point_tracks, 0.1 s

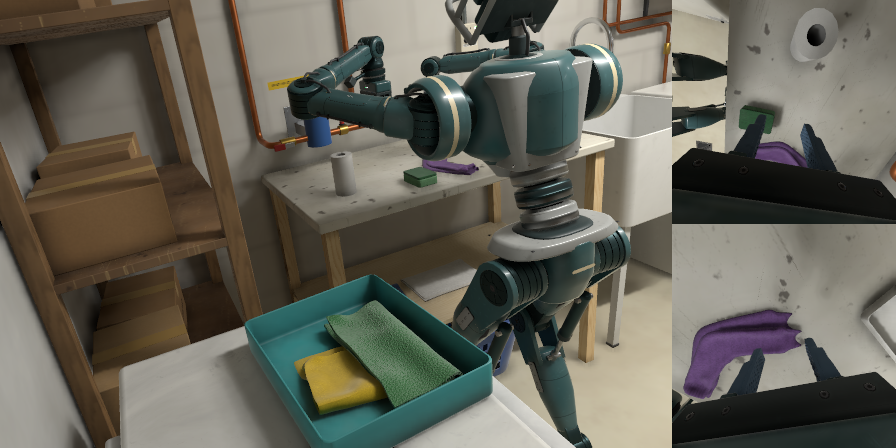R 339 -321 1772, 13 92 37, 18 -39 90, 57. L 124 -295 1517, 14 91 38, -38 -31 87, 49. Base. Camera 1390, -14 -92 -38
0: (432.5, 93.1, 1.727)
1: (434.6, 131.4, 1.738)
2: (434.6, 126.2, 1.807)
10: (373.0, 79.8, 1.471)
11: (372.4, 120.1, 1.547)
12: (383.1, 123.4, 1.486)
base: (0.000, 0.000, 0.000)

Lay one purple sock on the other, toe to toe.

0: (432.5, 93.4, 1.728)
1: (434.6, 131.6, 1.739)
2: (434.7, 126.6, 1.806)
10: (373.1, 79.9, 1.471)
11: (372.4, 120.2, 1.547)
12: (383.2, 123.5, 1.487)
